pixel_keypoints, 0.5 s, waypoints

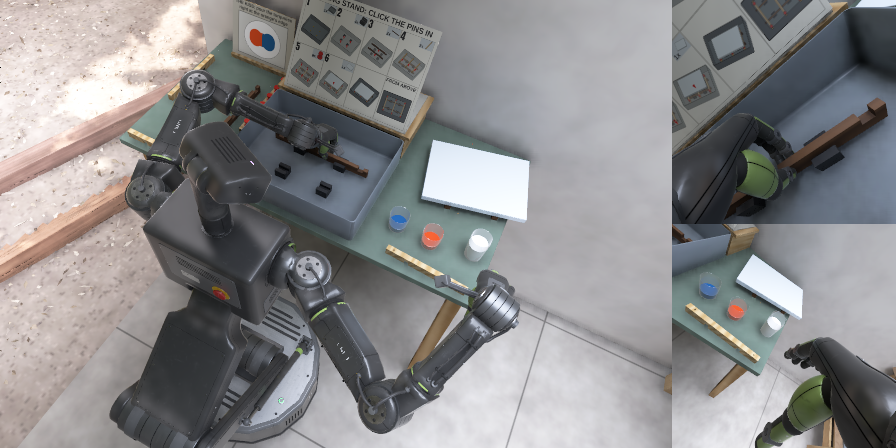R 303 171 1097, -6 55 84, 46 -73 51, 96, tips 15 -12 123, 21 106 124, 4 106 125, -13 107 122, -28 104 102. L -27 -215 1528, -1 48 88, -49 76 -43, 5, tips 15 -36 123, 23 -56 125, 6 -56 125, -10 -43 56, -22 -42 51. Base. Camera 2002, 6 -55 -84

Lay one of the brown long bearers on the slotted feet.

R654578500 L490356499486402497493387502t500511500i500488500m500489501r500500503l501501504 B500500500
